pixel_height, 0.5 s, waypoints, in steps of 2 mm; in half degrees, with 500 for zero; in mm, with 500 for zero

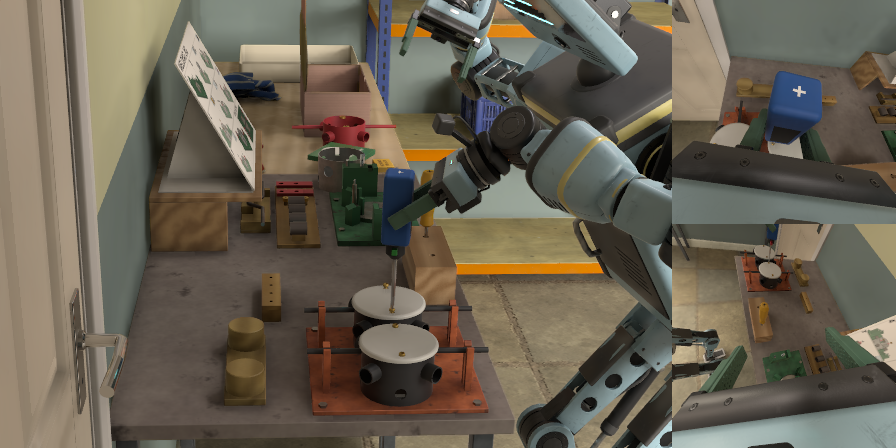R 192 460 2009, -31 64 -70, -92 -40 4, 110. L 105 565 1483, -79 60 12, 15 0 99, 42. Camera 1630, 1 37 93, 100 -2 0

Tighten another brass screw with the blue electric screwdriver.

R433061585 L398216530499500499489
